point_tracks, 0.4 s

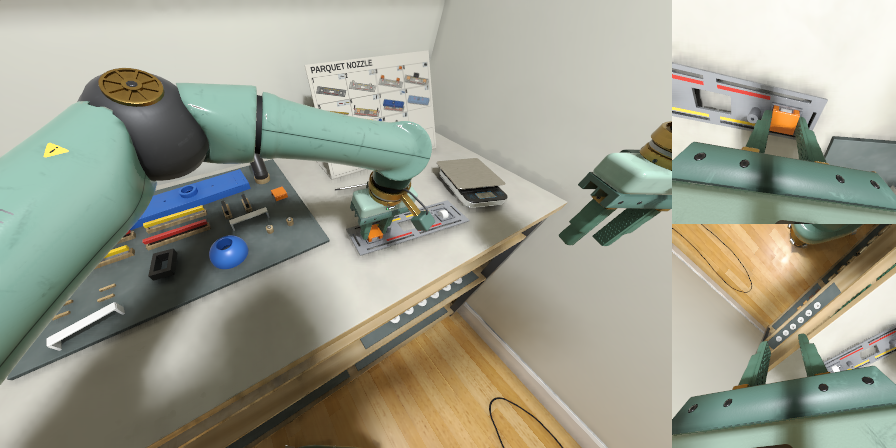R 371 17 329, 1 69 72, -100 -2 3, 40. L 83 15 495, -5 58 81, -94 26 -24, 33. Base. Head 2 47. Camera 404, 0 -69 -73
0: (677.2, 161.9, 0.242)
1: (609.0, 235.1, 0.328)
2: (566.7, 234.2, 0.330)
10: (385.2, 191.8, 0.397)
11: (361.8, 232.8, 0.488)
12: (383.3, 226.4, 0.501)
base: (0.000, 0.000, 0.000)
head: (0.037, 0.814)

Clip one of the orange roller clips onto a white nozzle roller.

0: (678.2, 161.5, 0.241)
1: (609.6, 234.8, 0.327)
2: (567.2, 234.0, 0.329)
10: (386.3, 189.6, 0.393)
11: (364.4, 230.8, 0.485)
12: (381.8, 225.7, 0.496)
